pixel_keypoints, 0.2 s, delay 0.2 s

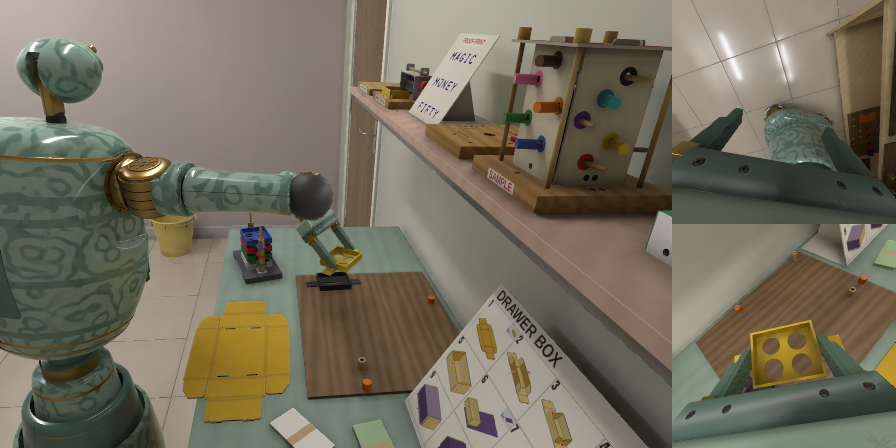R 12 77 1160, 60 80 -2, -49 34 -80, 88. L -656 158 1480, -4 92 39, 92 19 -34, 110. Base. Camera 1482, 4 -92 -40

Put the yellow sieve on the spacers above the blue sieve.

R446459519482500534471522535 L291522500312579500281565500 B500500500
